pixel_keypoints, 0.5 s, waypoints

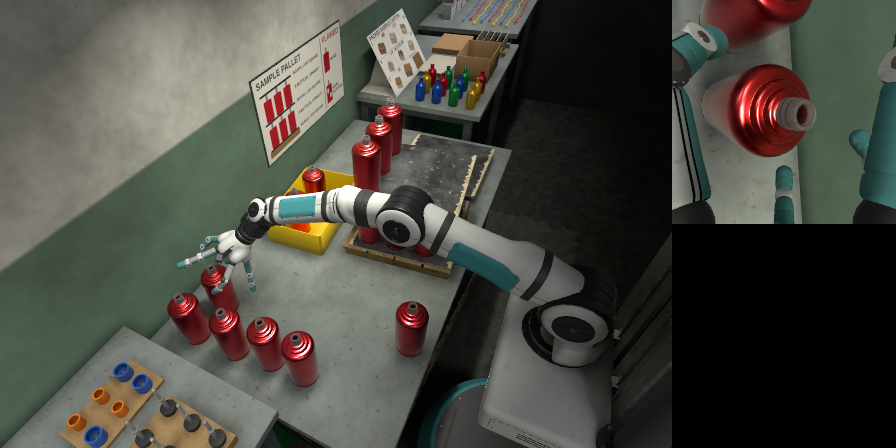R -345 133 1173, -63 65 41, -21 -66 72, 127, tips 0 -73 146, 109 -35 133, 41 56 146, -42 58 146, -113 -37 129. Base. Camera 1040, -8 -72 -69

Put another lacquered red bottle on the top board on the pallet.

R406544527384604537384562514t500514500i504499496m487482500r512483500l500499500 B499499500
